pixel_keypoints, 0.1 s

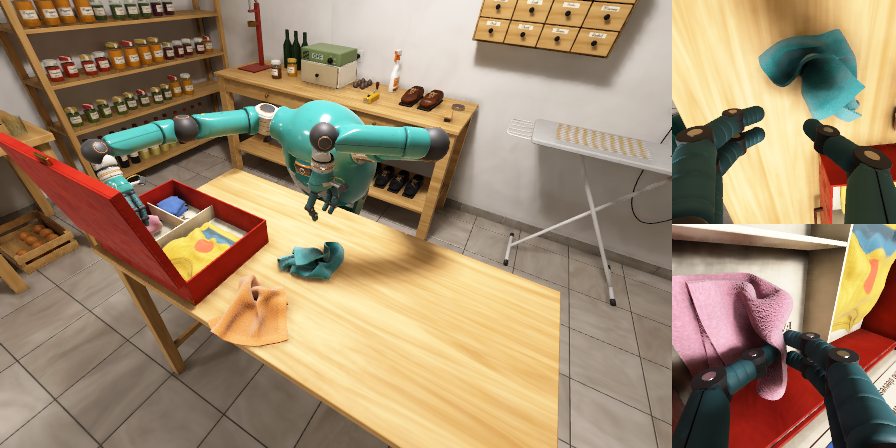R -603 -3 972, 40 89 22, 76 -19 -62, 4, tips 0 -14 144, 12 7 149, -12 8 148. L -42 -35 931, -5 77 64, -65 46 -61, 37, tips 0 27 146, 12 -27 146, -12 -26 147. Base. Camera 714, 5 -78 -63

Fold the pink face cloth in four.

R286451504307504502309503507t500526487i500474486m500476486 L486428500477488497492474503t500500500i500500500m500500499 B500500500
